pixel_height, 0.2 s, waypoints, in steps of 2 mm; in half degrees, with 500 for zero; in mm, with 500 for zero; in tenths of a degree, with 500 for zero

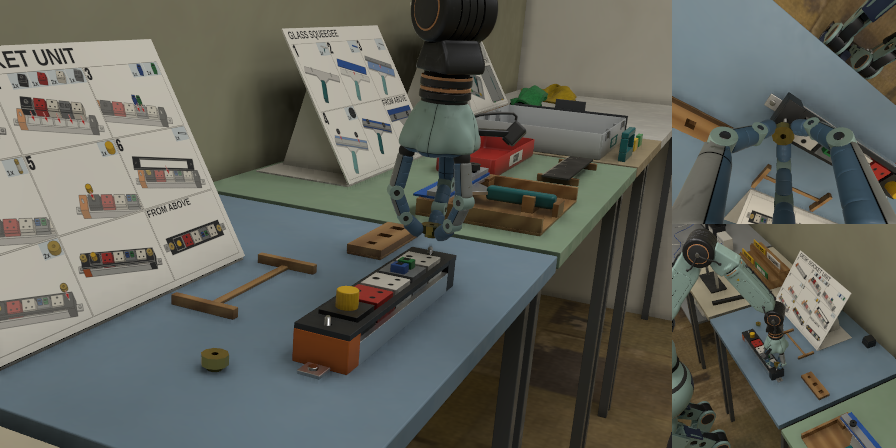R 130 270 1005, -1 100 2, -38 1 -92, 19, tips 0 -19 146, 16 9 146, -14 8 146. Base. Camera 1145, 2 26 96, 100 -6 0

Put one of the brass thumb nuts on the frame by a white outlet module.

R432225437498500498485t500511495i488491494m511491494
